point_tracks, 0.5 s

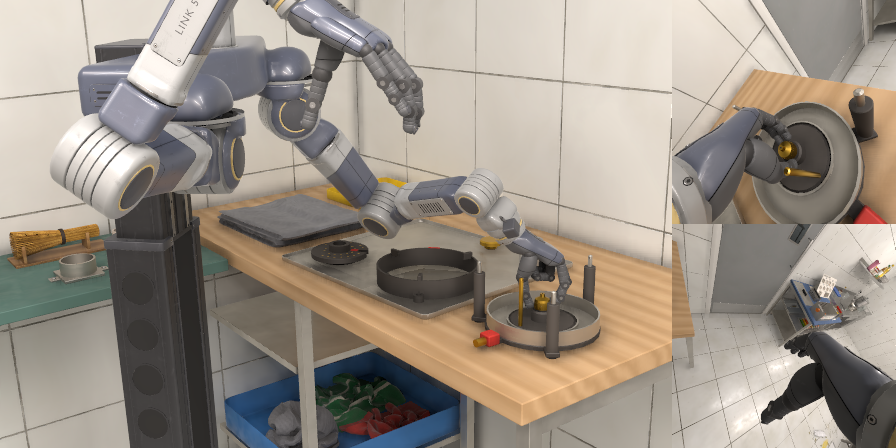R 26 -115 943, 4 96 28, 97 3 -25, 96, tips 15 -12 123, 21 106 124, 4 106 125, -13 107 122, -28 104 102. L 376 139 1562, 5 96 28, -99 7 -9, 30, tips 15 -24 124, 24 -69 125, 7 -70 125, -10 -40 66, -22 -40 59. Base. Camera 647, -4 -96 -28
0: (355.2, 6.3, 0.909)
1: (308.1, 118.2, 0.957)
2: (410.8, 118.6, 0.928)
3: (0.015, -0.012, 0.123)
4: (0.021, 0.106, 0.124)
5: (0.004, 0.106, 0.125)
6: (-0.013, 0.107, 0.122)
7: (-0.028, 0.104, 0.102)
10: (542.3, 236.4, 1.528)
11: (527.5, 300.2, 1.560)
12: (554.2, 297.9, 1.564)
13: (0.015, -0.024, 0.124)
14: (0.024, -0.069, 0.125)
15: (0.007, -0.070, 0.125)
16: (-0.010, -0.040, 0.066)
17: (-0.022, -0.040, 0.059)
base: (0.000, 0.000, 0.000)

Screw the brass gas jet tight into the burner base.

0: (355.5, 6.6, 0.908)
1: (308.3, 118.6, 0.956)
2: (411.1, 119.0, 0.928)
10: (543.2, 237.2, 1.527)
11: (533.6, 298.9, 1.567)
12: (548.8, 300.8, 1.556)
13: (0.015, -0.035, 0.122)
14: (0.023, -0.063, 0.124)
15: (0.006, -0.063, 0.124)
